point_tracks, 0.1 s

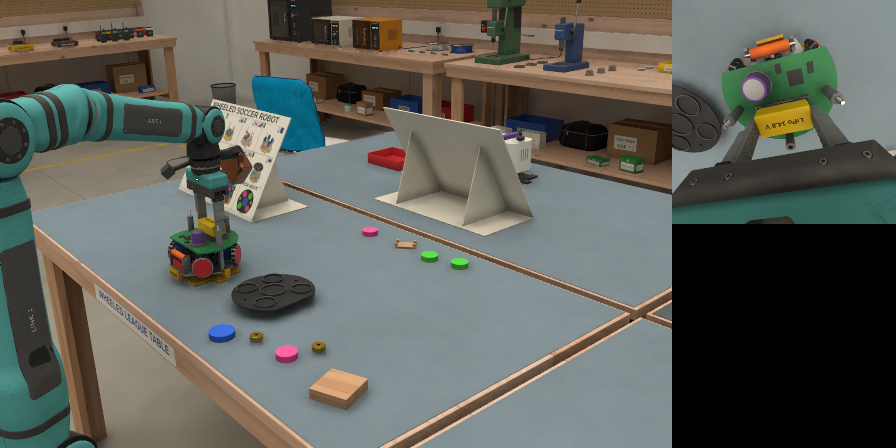R -283 -4 1663, 4 94 35, -62 -25 75, 69. Base. Camera 670, -4 -94 -34
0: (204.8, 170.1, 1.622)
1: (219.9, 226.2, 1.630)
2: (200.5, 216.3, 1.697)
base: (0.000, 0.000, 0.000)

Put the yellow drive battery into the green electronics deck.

0: (205.1, 173.3, 1.625)
1: (218.9, 228.6, 1.637)
2: (201.8, 219.7, 1.696)
